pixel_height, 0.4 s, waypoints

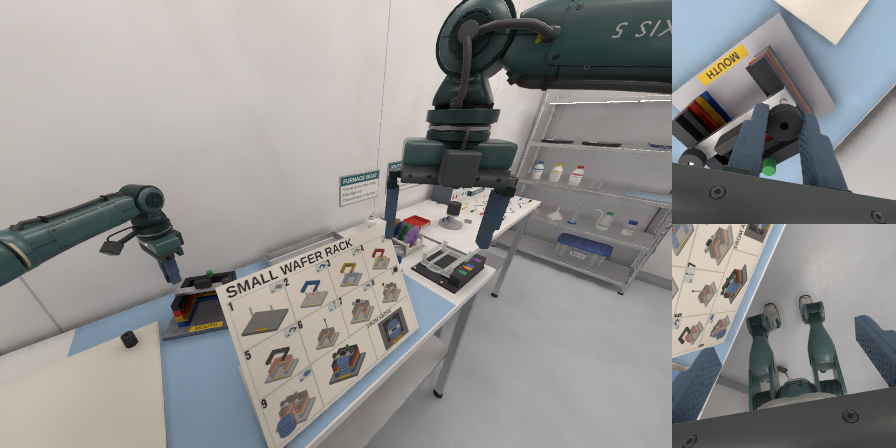R 136 145 271, 0 100 0, 98 0 -21, 110. L -421 371 459, 0 100 -1, -84 0 54, 26. Base. Camera 522, 0 44 90, 100 0 0

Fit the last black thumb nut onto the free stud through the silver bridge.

R434232376 L175280132501494500474 B500500500
